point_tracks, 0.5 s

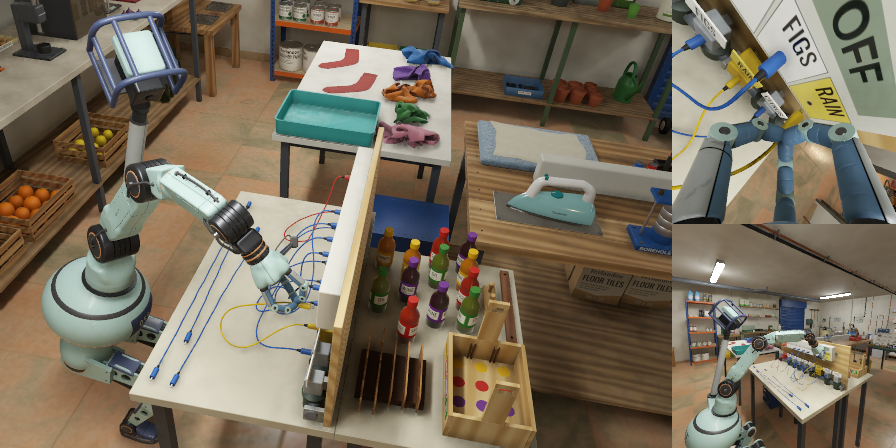R -89 186 1303, 55 75 37, 18 32 -93, 0, tips 0 -9 134, 5 3 130, -7 6 134. Base. Camera 1165, 8 -80 -60
0: (266.2, 265.5, 1.260)
1: (296.2, 301.2, 1.313)
2: (297.3, 305.2, 1.294)
3: (0.000, -0.009, 0.134)
4: (0.005, 0.003, 0.130)
5: (-0.007, 0.006, 0.134)
base: (0.000, 0.000, 0.000)

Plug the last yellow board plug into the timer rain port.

0: (275.9, 266.6, 1.257)
1: (305.2, 302.6, 1.311)
2: (306.4, 306.5, 1.292)
3: (0.000, 0.005, 0.122)
4: (-0.008, -0.004, 0.119)
5: (0.011, -0.006, 0.117)
